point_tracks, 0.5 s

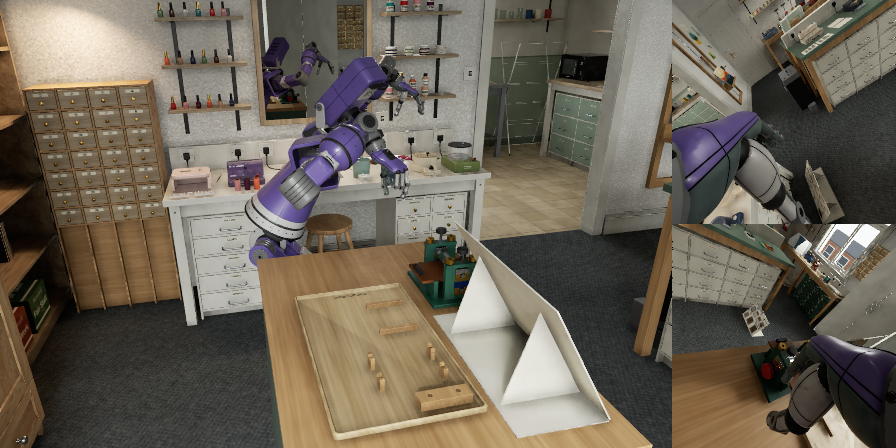R 179 -95 1532, 2 93 38, 78 22 -58, 27, tips 15 18 124, 15 76 125, 6 44 74, -10 40 66. L 317 -482 2170, 2 93 37, -96 12 -24, 96, tips 15 12 123, 21 -106 124, 4 -106 125, -13 -107 122. Base. Camera 1580, -2 -93 -37
0: (394.7, 153.6, 1.487)
1: (387.1, 190.6, 1.545)
2: (400.1, 193.4, 1.519)
3: (0.015, 0.018, 0.124)
4: (0.015, 0.076, 0.125)
5: (0.006, 0.044, 0.074)
6: (-0.010, 0.040, 0.066)
10: (409.2, 83.1, 2.125)
11: (395.7, 112.6, 2.156)
12: (420.6, 110.8, 2.183)
13: (0.015, 0.012, 0.123)
14: (0.021, -0.106, 0.124)
15: (0.004, -0.106, 0.125)
16: (-0.013, -0.107, 0.122)
base: (0.000, 0.000, 0.000)

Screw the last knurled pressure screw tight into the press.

done
